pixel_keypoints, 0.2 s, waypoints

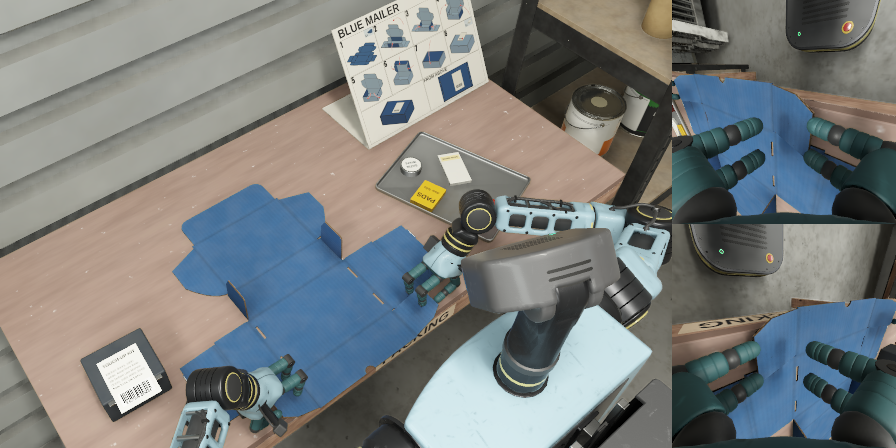R 170 151 1366, -43 79 44, -66 6 -75, 40, tips 19 -29 113, 19 27 111, -19 27 111, -19 -29 113. L -91 310 1233, 43 26 87, -66 75 10, 38, tips 19 28 112, 19 -26 111, -19 -26 111, -19 28 112. Base. Camera 1193, 0 -63 -78

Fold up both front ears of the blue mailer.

R609541486586608485571614488t500502499i500499500m500500500r500502498 L420734495445756495463724496t500499499i500500500m500500500r500499498 B501499500
